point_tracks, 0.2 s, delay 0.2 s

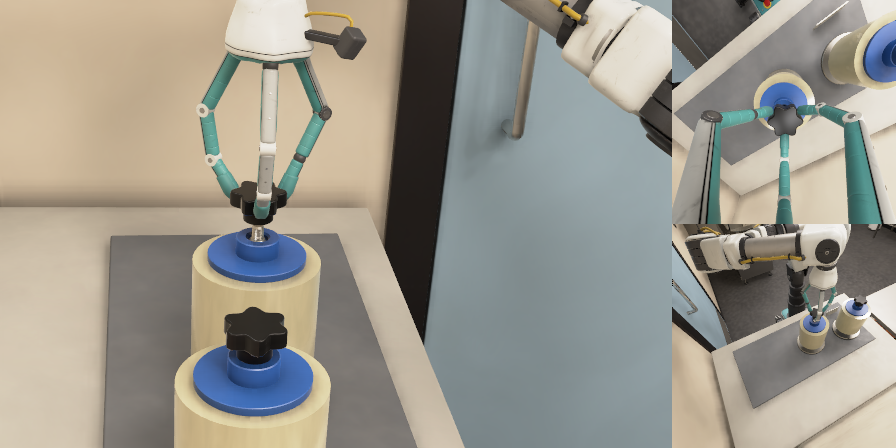R -74 -29 1081, -8 90 43, -81 20 -55, 43, tips 0 -26 198, 25 15 199, -25 16 199. Base. Camera 1524, 7 -90 -43
0: (266.6, 77.2, 1.029)
1: (286.9, 187.7, 1.098)
2: (232.4, 199.4, 1.063)
3: (0.000, -0.026, 0.198)
4: (0.025, 0.015, 0.199)
5: (-0.025, 0.016, 0.199)
base: (0.000, 0.000, 0.000)

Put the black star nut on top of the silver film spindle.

0: (268.5, 91.3, 1.036)
1: (280.4, 201.3, 1.103)
2: (240.4, 211.0, 1.074)
3: (0.000, -0.003, 0.191)
4: (-0.010, -0.005, 0.185)
5: (0.009, -0.005, 0.185)
